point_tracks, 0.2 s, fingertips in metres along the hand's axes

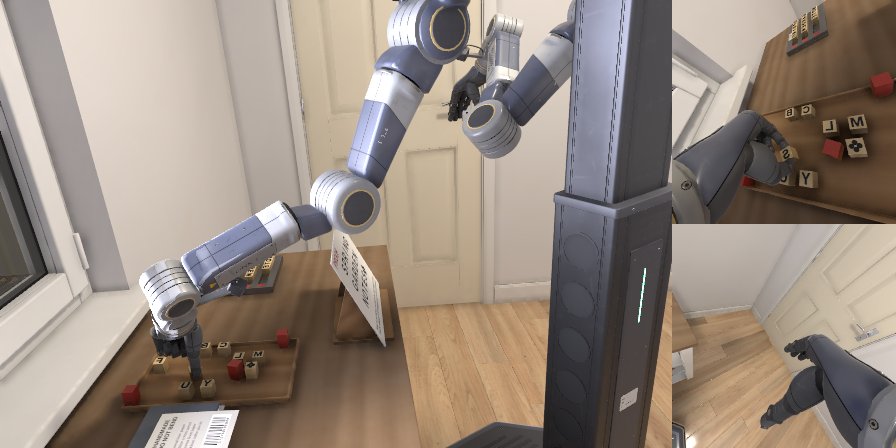R 347 -280 1286, 11 93 34, -46 -26 85, 96, tips 15 -12 123, 21 106 124, 4 106 125, -13 107 122, -28 104 102. L -253 254 867, 10 94 34, 44 26 -86, 6, tips 15 -32 124, 15 -61 125, 6 -44 69, -10 -41 61, -21 -40 56. Base. Camera 550, -10 -93 -34
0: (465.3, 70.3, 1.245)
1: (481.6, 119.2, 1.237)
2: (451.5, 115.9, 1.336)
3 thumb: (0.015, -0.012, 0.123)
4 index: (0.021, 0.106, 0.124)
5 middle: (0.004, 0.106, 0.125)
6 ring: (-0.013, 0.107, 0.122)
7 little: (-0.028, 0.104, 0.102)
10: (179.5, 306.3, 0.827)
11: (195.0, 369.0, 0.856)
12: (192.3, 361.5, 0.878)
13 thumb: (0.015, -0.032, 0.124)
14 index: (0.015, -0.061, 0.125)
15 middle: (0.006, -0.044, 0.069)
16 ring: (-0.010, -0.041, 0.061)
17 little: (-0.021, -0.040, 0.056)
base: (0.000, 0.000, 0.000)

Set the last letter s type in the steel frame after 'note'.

0: (465.6, 70.3, 1.246)
1: (481.7, 119.2, 1.237)
2: (451.7, 115.8, 1.336)
10: (181.1, 284.6, 0.832)
11: (196.1, 346.6, 0.865)
12: (193.0, 341.7, 0.881)
13 thumb: (0.016, -0.046, 0.119)
14 index: (0.017, -0.048, 0.120)
15 middle: (0.006, -0.044, 0.066)
16 ring: (-0.010, -0.041, 0.058)
17 little: (-0.021, -0.039, 0.054)
